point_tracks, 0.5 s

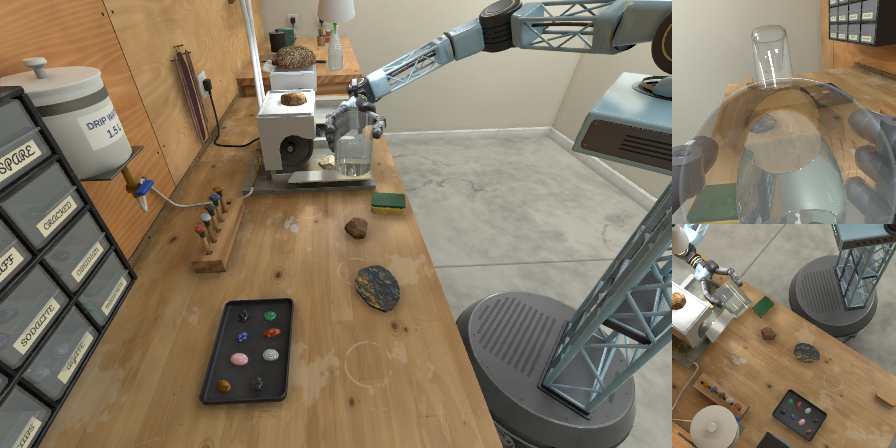R 52 -252 913, -12 71 -70, -97 5 22, 106, tips 0 -63 176, 30 57 178, 0 66 178, -30 62 178. Camera 530, -2 -78 -63
0: (356.5, 114.3, 0.996)
1: (375.6, 131.8, 0.899)
2: (331.8, 136.7, 0.927)
3: (0.000, -0.063, 0.176)
4: (0.030, 0.057, 0.178)
5: (0.000, 0.066, 0.178)
6: (-0.030, 0.062, 0.178)

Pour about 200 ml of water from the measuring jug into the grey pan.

0: (356.5, 116.2, 1.002)
1: (372.9, 132.2, 0.903)
2: (334.3, 136.9, 0.928)
3: (0.000, -0.041, 0.175)
4: (0.030, 0.043, 0.177)
5: (0.000, 0.053, 0.179)
6: (-0.030, 0.048, 0.178)
